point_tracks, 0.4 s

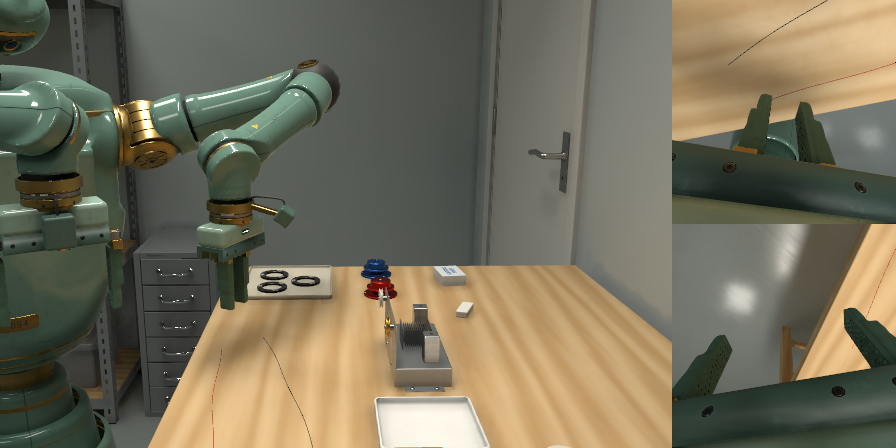R -317 94 775, 0 97 23, 86 -12 50, 110. L -155 112 1019, 0 97 23, -44 21 -87, 25. Camera 1232, 0 -97 -23
0: (50.9, 202.9, 0.748)
1: (-1.3, 315.0, 0.743)
2: (118.2, 295.0, 0.808)
10: (230.3, 219.9, 0.991)
11: (224.6, 301.3, 0.999)
12: (241.5, 292.3, 1.039)

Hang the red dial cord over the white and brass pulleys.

0: (50.9, 202.7, 0.748)
1: (-1.2, 314.8, 0.743)
2: (118.3, 294.7, 0.808)
10: (220.1, 250.1, 0.992)
11: (207.8, 327.9, 1.012)
12: (237.4, 324.4, 1.026)
